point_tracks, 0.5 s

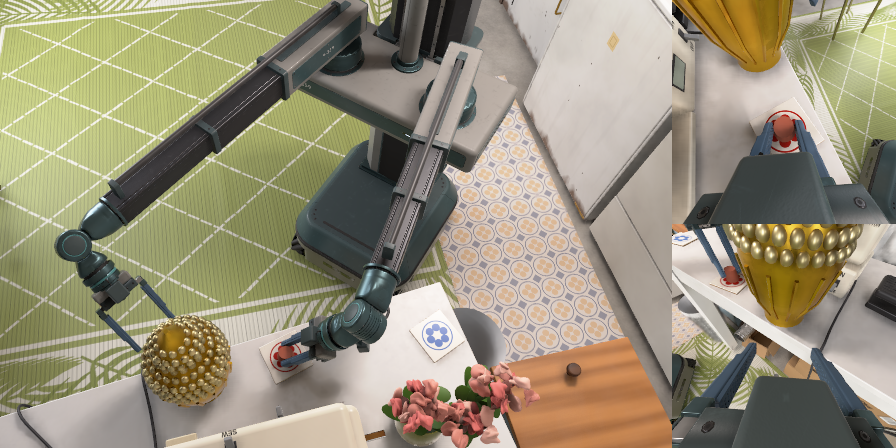R -386 225 1149, 56 77 31, -66 64 -39, 80. L -104 275 1159, -65 40 64, -3 -87 50, 31. Camera 1170, 2 -51 -86
0: (113.0, 288.2, 1.112)
1: (170.5, 313.0, 1.169)
2: (133.0, 347.0, 1.129)
10: (322.2, 337.4, 1.082)
11: (286.4, 340.4, 1.172)
12: (286.2, 364.1, 1.147)

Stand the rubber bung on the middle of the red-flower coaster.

0: (113.0, 288.1, 1.112)
1: (170.5, 313.0, 1.169)
2: (133.0, 347.0, 1.129)
10: (322.4, 337.3, 1.083)
11: (286.7, 334.6, 1.180)
12: (286.3, 370.2, 1.141)
